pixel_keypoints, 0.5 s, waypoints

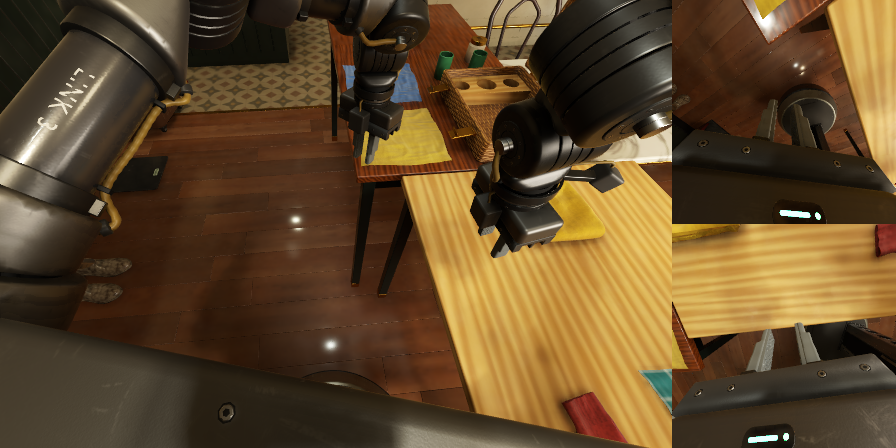R 242 24 443, 20 53 83, 19 81 -56, 30. L 58 -147 603, -4 61 79, 77 52 -36, 20. Base. Head 10 55. Camera 555, 0 -57 -82

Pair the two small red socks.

R679449502646502502663541502 L535314501 B371500500
